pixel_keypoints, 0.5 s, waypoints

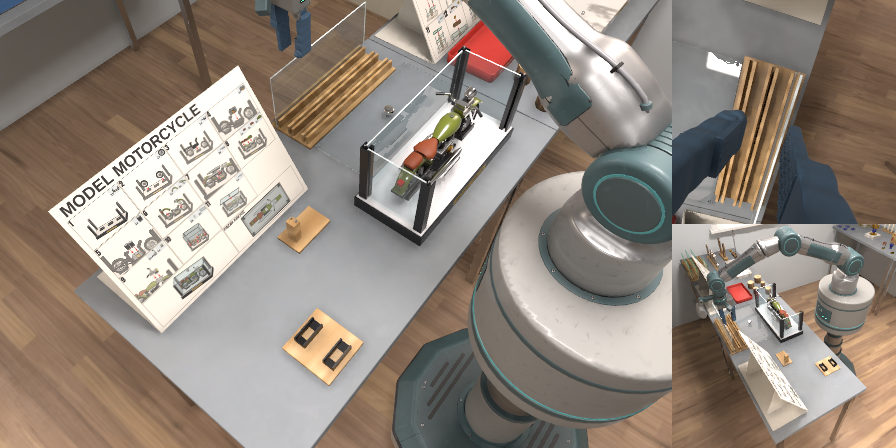R -103 -376 1131, 3 56 83, -78 -51 37, 34. Base. Camera 1706, -2 -55 -83

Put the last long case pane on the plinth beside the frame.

R436157513453240512434225512 B500500500
